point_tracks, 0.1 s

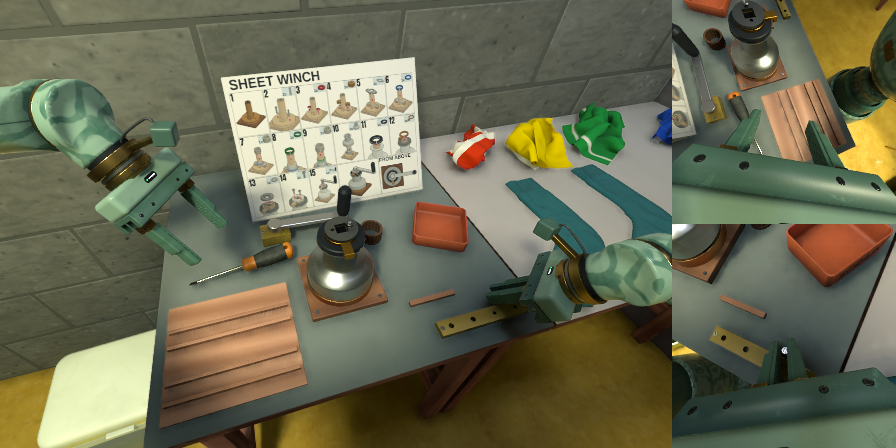R 281 121 557, -45 32 83, 61 -57 55, 10. L -189 20 460, 56 68 48, -26 69 -67, 63. Base. Head 6 46. Camera 1294, 0 -70 -72
0: (569.0, 280.6, 0.457)
1: (493.1, 298.3, 0.549)
2: (498.7, 286.6, 0.565)
10: (131.8, 174.3, 0.402)
11: (187.1, 258.9, 0.432)
12: (218.4, 217.1, 0.487)
base: (0.000, 0.000, 0.000)
head: (0.100, 0.797)

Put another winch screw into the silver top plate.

0: (568.9, 280.8, 0.457)
1: (493.3, 297.8, 0.550)
2: (498.4, 287.2, 0.565)
10: (131.9, 174.3, 0.402)
11: (187.2, 258.9, 0.432)
12: (218.4, 217.2, 0.487)
head: (0.102, 0.797)
